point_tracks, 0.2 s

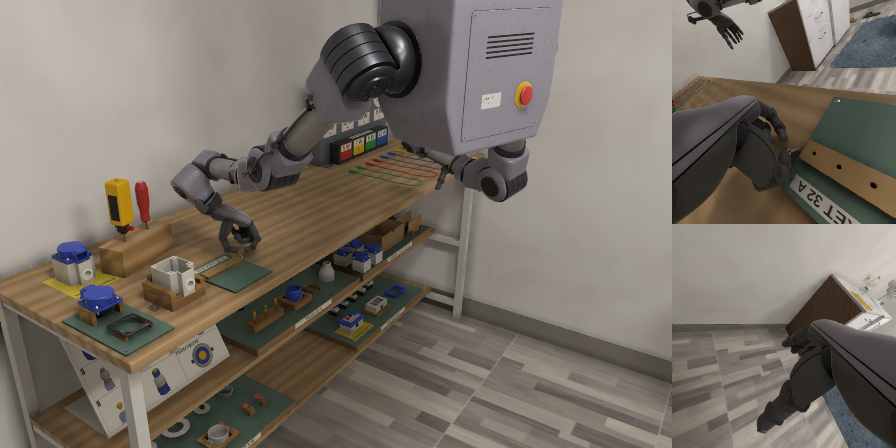R 365 -116 1784, -1 90 43, 99 -5 13, 96, tips 15 -12 123, 26 105 124, 5 106 125, -16 106 122, -40 102 103. L -243 74 1527, 7 96 26, -93 16 -34, 4, tips 15 -33 108, 22 -60 110, 5 -44 74, -11 -40 66, -27 -38 60. Base. Camera 1455, 1 -92 -39
0: (460.6, 146.1, 1.732)
1: (437.8, 185.1, 1.776)
2: (475.0, 183.6, 1.791)
3: (0.015, -0.012, 0.123)
4: (0.026, 0.105, 0.124)
5: (0.005, 0.106, 0.125)
6: (-0.016, 0.106, 0.122)
7: (-0.040, 0.102, 0.103)
10: (235.3, 206.6, 1.496)
11: (236.1, 252.7, 1.523)
12: (245.1, 251.1, 1.531)
13: (0.015, -0.033, 0.108)
14: (0.022, -0.060, 0.110)
15: (0.005, -0.044, 0.074)
16: (-0.011, -0.040, 0.066)
17: (-0.027, -0.038, 0.060)
base: (0.000, 0.000, 0.000)

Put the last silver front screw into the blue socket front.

0: (460.5, 146.1, 1.732)
1: (437.7, 185.1, 1.776)
2: (475.0, 183.6, 1.791)
10: (237.0, 210.3, 1.499)
11: (237.9, 256.2, 1.526)
12: (246.7, 254.6, 1.534)
16: (-0.011, -0.040, 0.065)
